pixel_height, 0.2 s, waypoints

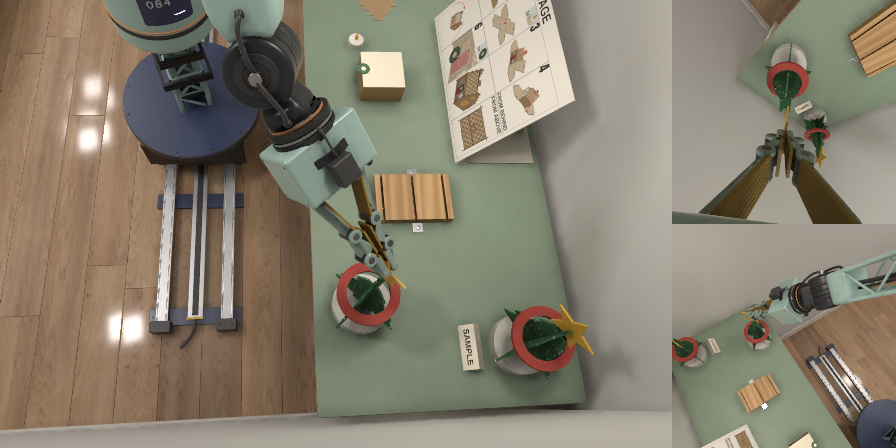R 130 737 210, 51 69 -51, 72 -2 69, 3. Base. Camera 1042, 8 94 34, 100 -8 0

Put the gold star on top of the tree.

R378264292499498503497 B500500500
